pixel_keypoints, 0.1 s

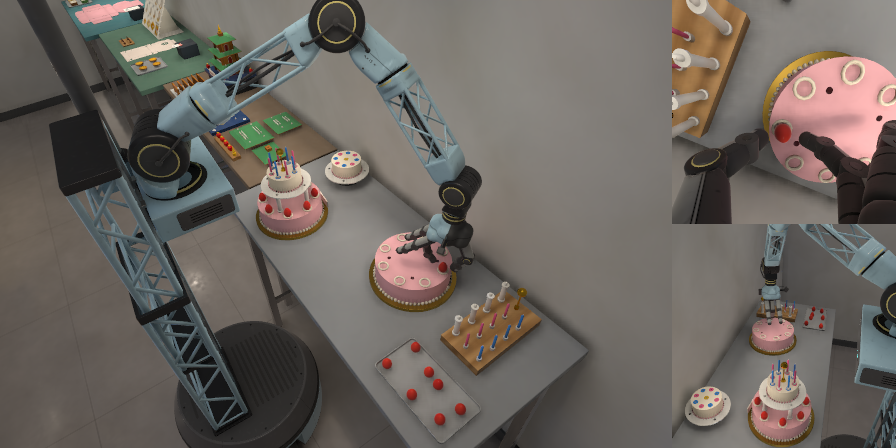R 308 106 1233, 4 70 71, -87 -33 37, 40, tips 0 -33 176, 30 124 158, 0 31 178, -30 122 159. Camera 1075, -8 -72 -69

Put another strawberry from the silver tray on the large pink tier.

R614510471620560472596548475t500500500i500501500m500500500r500503497
